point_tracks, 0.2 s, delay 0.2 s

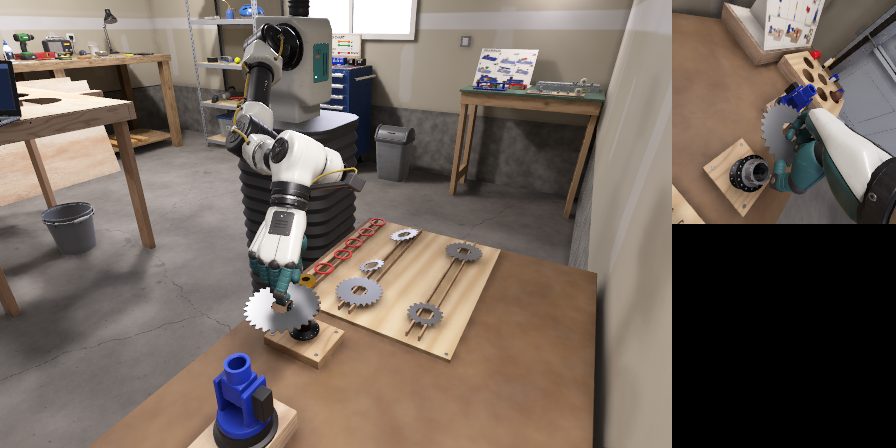R -75 113 643, -3 88 47, -19 46 -87, 21, tips 17 22 107, 17 71 108, 6 44 68, -10 41 60, -22 40 54. Base. Camera 1300, 0 -90 -44
0: (286.3, 227.7, 0.586)
1: (292.3, 285.0, 0.661)
2: (284.8, 300.4, 0.626)
3: (0.017, 0.022, 0.107)
4: (0.017, 0.071, 0.108)
5: (0.006, 0.044, 0.068)
6: (-0.010, 0.041, 0.060)
7: (-0.022, 0.040, 0.054)
base: (0.000, 0.000, 0.000)

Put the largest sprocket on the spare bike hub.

0: (297.5, 217.8, 0.621)
1: (302.6, 270.3, 0.699)
2: (299.0, 280.1, 0.679)
3: (0.017, 0.026, 0.106)
4: (0.017, 0.066, 0.105)
5: (0.006, 0.044, 0.067)
7: (-0.021, 0.040, 0.054)
